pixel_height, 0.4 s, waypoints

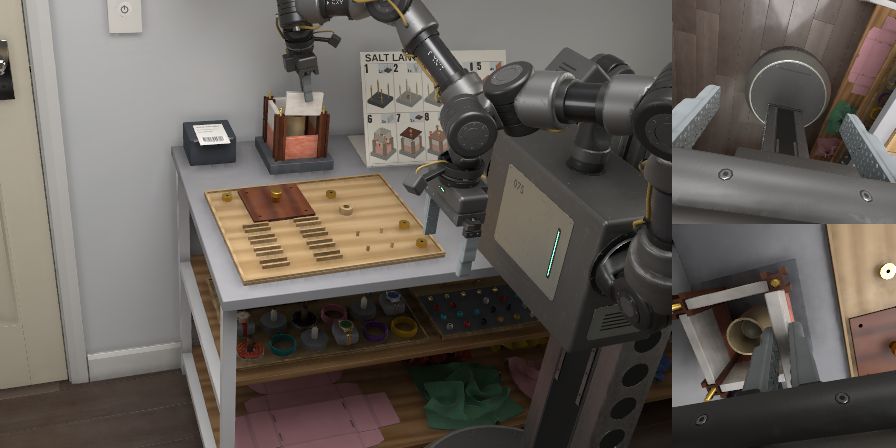R -10 779 1882, 18 98 6, 31 0 -95, 11. L 226 675 1061, 0 100 0, -33 0 94, 110. Base. Camera 982, 4 52 85, 100 -8 0

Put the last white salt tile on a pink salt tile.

R305095200502500492489 L445246307 B500500500
